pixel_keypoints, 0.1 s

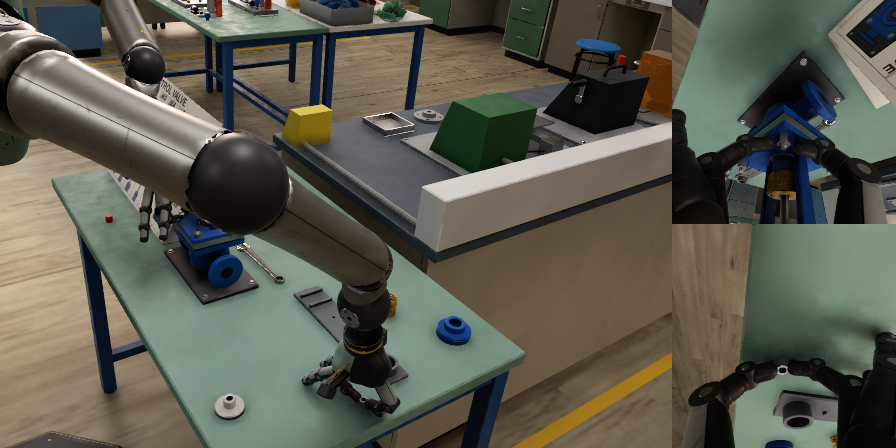R 43 296 1039, 1 78 62, -80 -36 48, 9, tips 0 -16 128, 23 98 133, 0 11 130, -23 96 135. L -313 -14 1287, 25 88 40, 30 -47 83, 17, tips 0 18 129, 23 -102 129, 0 -16 131, -23 -103 129. Base. Camera 778, 7 -86 -50

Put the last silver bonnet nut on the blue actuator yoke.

R527685494531762496521753492t500502499i500494505m500496498r500493505 L325409501352482503341497499t500501500i500500500m500500501r500500500 B500500500
